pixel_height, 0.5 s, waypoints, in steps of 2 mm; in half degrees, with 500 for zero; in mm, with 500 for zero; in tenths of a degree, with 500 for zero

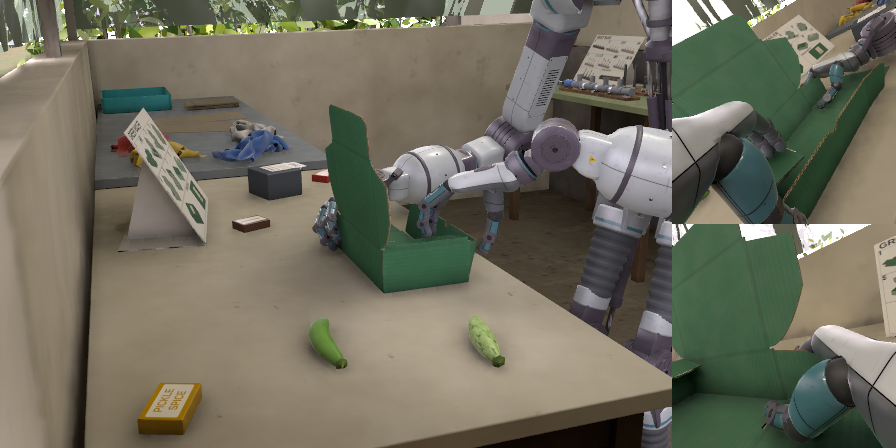R 14 490 1537, 10 54 -84, -86 -38 -35, 29, tips 32 41 150, 30 92 155, 6 90 154. L 219 422 1346, -25 97 8, 92 26 -30, 87, tips 21 -5 153, 30 -110 154, 7 -115 155. Base. Camera 1285, -1 28 96, 100 3 0

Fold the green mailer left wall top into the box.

R349245394501500501514t489485503i500499500m500500500 L453238428501499502486t500494500i500508500m499508499 B500500500
